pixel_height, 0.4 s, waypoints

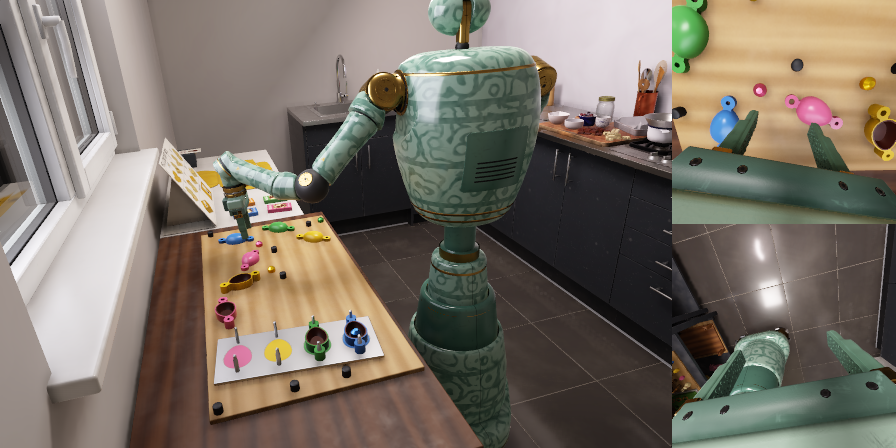R 503 590 1857, 0 100 0, 96 0 27, 110. L -320 601 1352, 11 99 0, 6 -1 -100, 67. Base. Camera 695, -3 40 91, 100 6 0

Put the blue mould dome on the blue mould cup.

R468163104 L232225068500502511500 B500500500
